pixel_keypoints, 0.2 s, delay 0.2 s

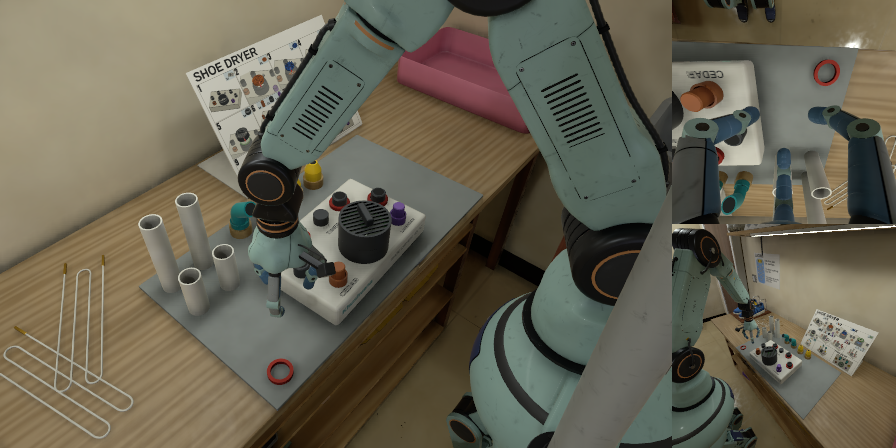R -84 107 801, -1 71 70, -93 25 -27, 62, tips 0 -40 147, 34 20 146, -34 19 146. Base. Camera 756, 1 -71 -70

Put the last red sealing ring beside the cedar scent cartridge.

R436610465468665470416692467t500499500i500500500m499500500 B500500500
